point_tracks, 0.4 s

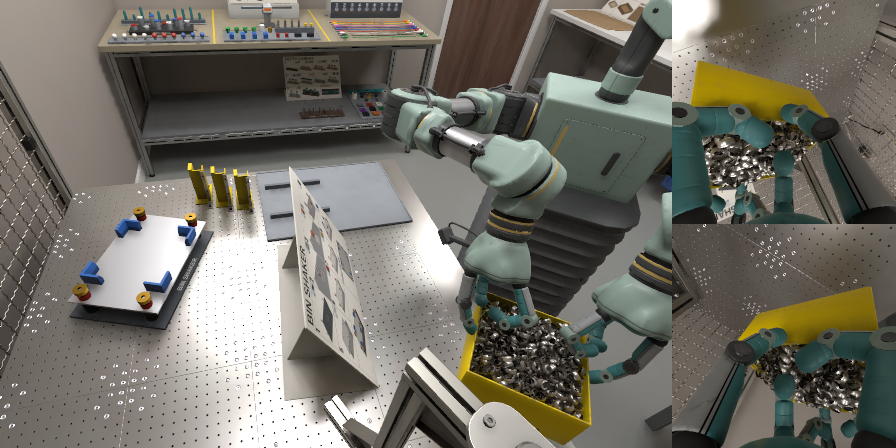R 219 156 578, -16 94 31, 96 8 25, 13, tips 0 -5 149, 17 10 108, -16 10 108. L 365 209 534, -30 89 35, 55 46 -70, 13, tips 0 5 149, 17 -9 108, -16 -10 108. Base. Camera 767, 6 -72 -69
0: (498.9, 252.9, 0.541)
1: (466.5, 323.2, 0.574)
2: (485.0, 323.5, 0.582)
3: (0.000, -0.005, 0.149)
4: (0.017, 0.010, 0.108)
5: (-0.016, 0.010, 0.108)
10: (638.5, 300.6, 0.492)
11: (601.3, 377.3, 0.522)
12: (577.9, 360.4, 0.545)
13: (0.000, 0.005, 0.149)
14: (0.017, -0.009, 0.108)
15: (-0.016, -0.010, 0.108)
base: (0.000, 0.000, 0.000)

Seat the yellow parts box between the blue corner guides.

0: (508.2, 251.1, 0.536)
1: (473.9, 323.2, 0.566)
2: (498.4, 323.0, 0.578)
3: (0.000, 0.021, 0.130)
4: (0.016, 0.010, 0.108)
10: (632.3, 293.3, 0.494)
11: (598.3, 373.2, 0.519)
12: (566.4, 349.6, 0.552)
13: (0.000, -0.025, 0.128)
15: (-0.017, -0.010, 0.108)
base: (-0.006, -0.004, 0.002)
